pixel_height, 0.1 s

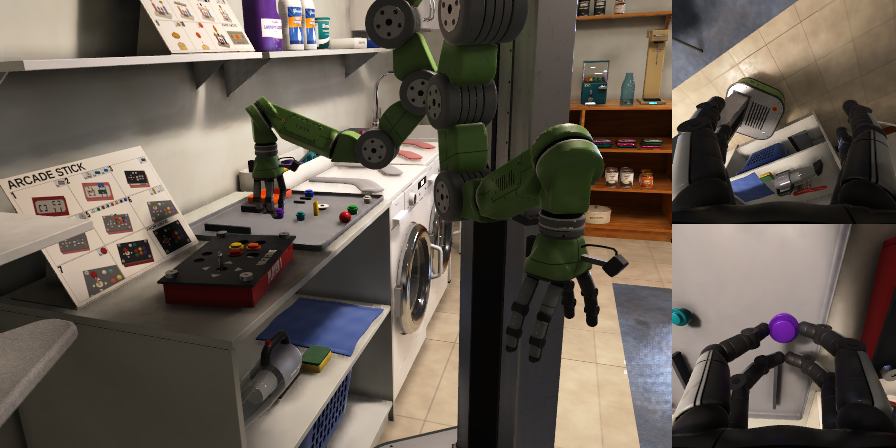R -193 395 1447, 0 100 1, -29 1 -96, 29, tips 18 -22 147, 18 23 147, -18 7 142, -18 -7 142. L 299 401 734, 0 100 0, -79 0 -62, 126, tips 18 74 147, 18 -74 147, -18 -74 147, -18 74 147. Base. Camera 477, -1 29 96, 100 5 0

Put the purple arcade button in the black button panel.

R263213087499525500485t500512496i500482494m500499499r500501499 L552329075500500500500
